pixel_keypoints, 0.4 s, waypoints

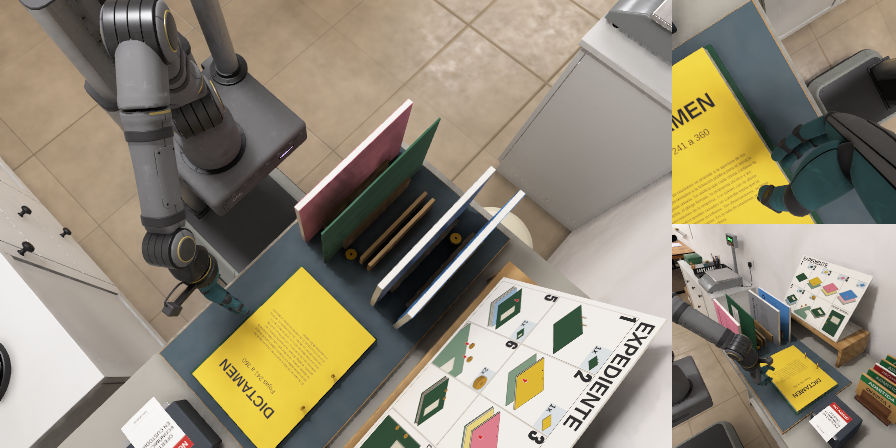R -181 159 896, 71 61 37, -46 -1 89, 27, tips 12 20 104, 20 58 105, 6 61 105. Base. Camera 1833, 0 -30 -95

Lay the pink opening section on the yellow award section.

R347606345419612406405618393t500500500i500500500m500497500 B500500500
